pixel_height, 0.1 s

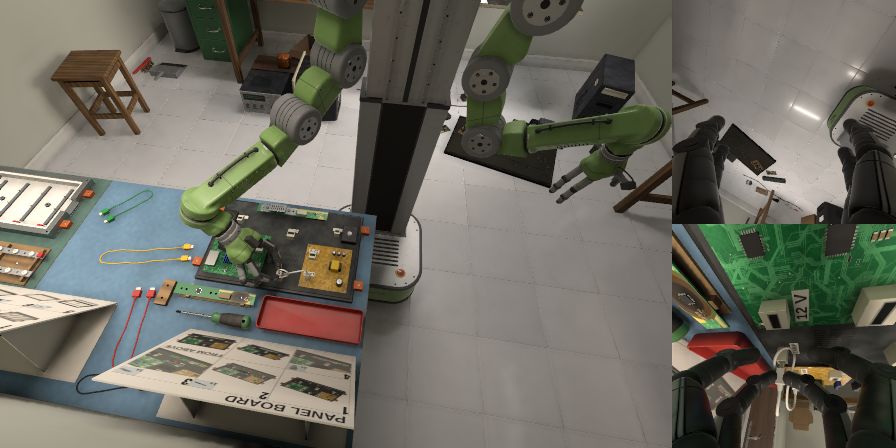R -161 778 361, 56 79 -26, 31 9 95, 44, tips 18 -30 130, 18 30 131, -18 6 142, -18 -16 146. L 707 684 584, 22 96 14, -94 25 -21, 126, tips 18 74 147, 18 -74 147, -18 -74 147, -18 74 147. Base. Camera 825, 1 83 55, 100 -1 0

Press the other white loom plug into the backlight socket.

R273271041500500500499t500500500i500500499m500484491r500518492 L582185141
